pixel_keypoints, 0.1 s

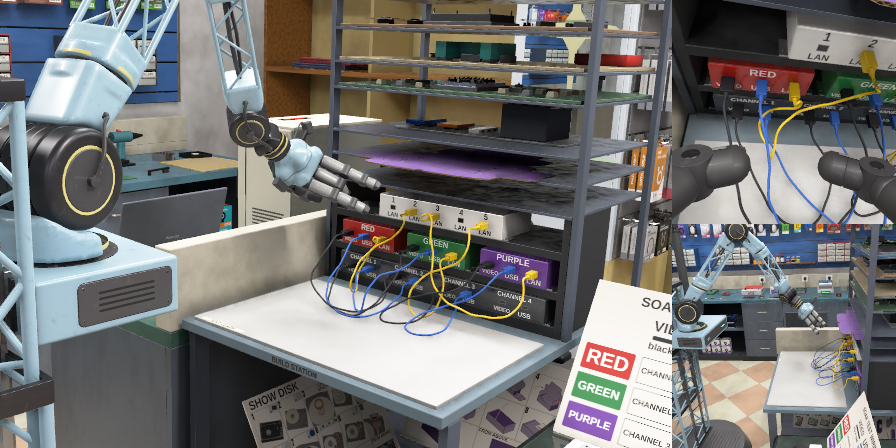R -14 -55 1748, 57 54 62, 72 4 -69, 46, tips 0 -35 159, 30 123 158, 0 34 162, -30 124 157. Base. Camera 579, 3 -97 -23

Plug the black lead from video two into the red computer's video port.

R469400472488446479515448472t500489513i500502498m500507511r500499501 B500500500
